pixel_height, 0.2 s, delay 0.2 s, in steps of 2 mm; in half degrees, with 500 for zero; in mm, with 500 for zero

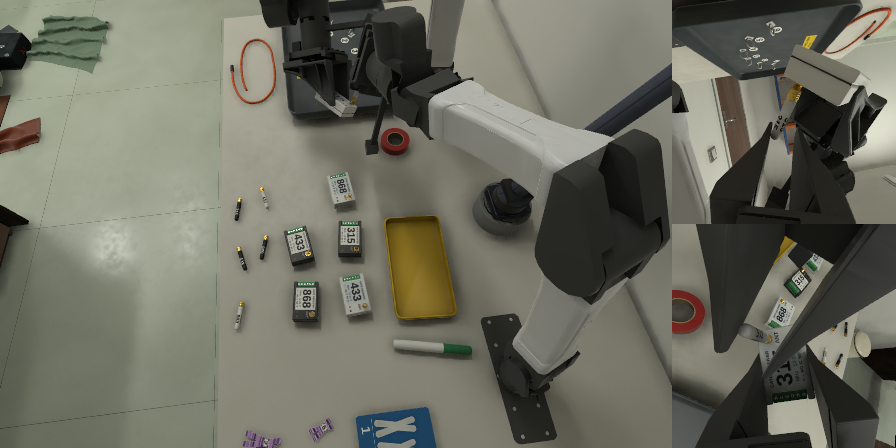R -4 536 516, 5 66 -75, -53 -62 -58, 44. L 34 497 538, -23 39 89, -93 -35 -9, 25. Camera 1477, -2 90 43, 100 2 0

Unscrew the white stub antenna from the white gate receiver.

R340100471508480511490 L362075488491523492499
